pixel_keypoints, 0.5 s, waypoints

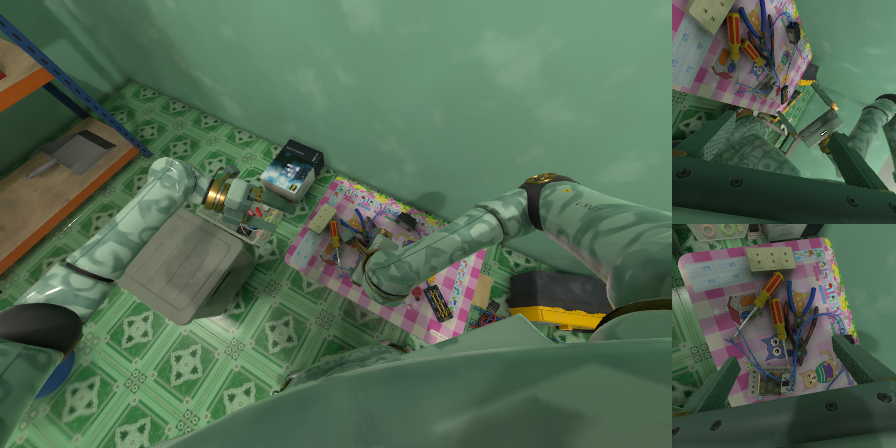R 77 71 578, -6 -8 99, 52 -85 -4, 110. L -131 -11 523, 83 35 44, 54 -34 -77, 110. Camera 1012, 0 -40 -92

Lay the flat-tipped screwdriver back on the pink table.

R540558475515572481543507480 L390461500
